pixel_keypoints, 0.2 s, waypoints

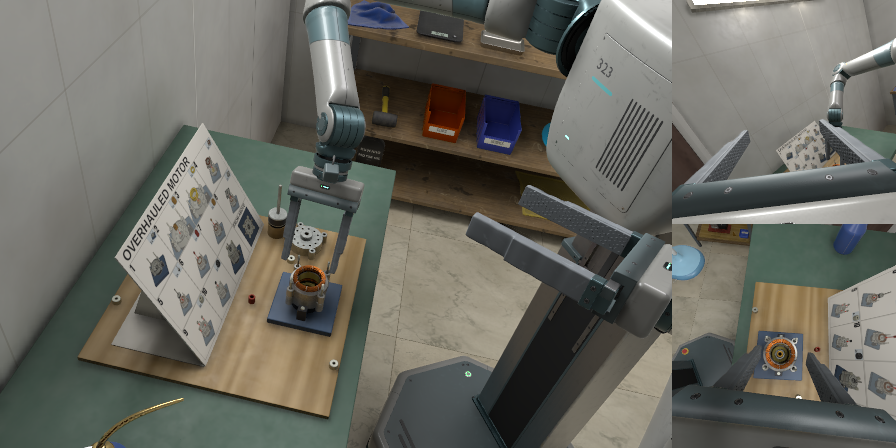R -49 66 1134, -22 92 33, -96 -27 10, 83. L 181 -11 623, -76 -47 45, 60 -24 76, 128. Base. Camera 1783, 13 -72 -68

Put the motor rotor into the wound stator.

R487428520487530509445493529 L783568500696460500642508500 B500499500
